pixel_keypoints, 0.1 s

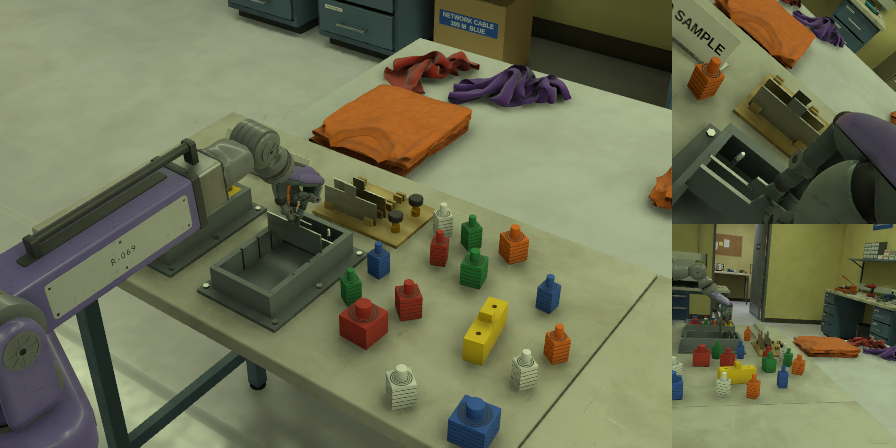R -77 -21 1756, 1 82 57, 60 -46 66, 0, tips 15 39 122, 23 53 121, 6 53 123, -8 28 64, -17 31 56. Base. Camera 1115, -3 -82 -58

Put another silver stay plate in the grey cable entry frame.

R455408505453496504462487506t500510497i499496499m500494497r500500499l500500501
